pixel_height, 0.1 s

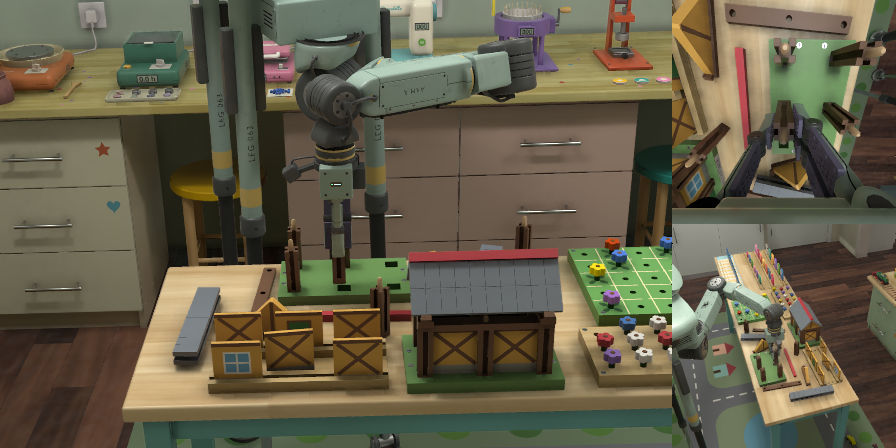R -20 729 1537, 0 100 0, -1 0 100, 21. Base. Camera 831, -1 41 91, 100 3 0

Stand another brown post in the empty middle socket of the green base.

R338243101500500500488
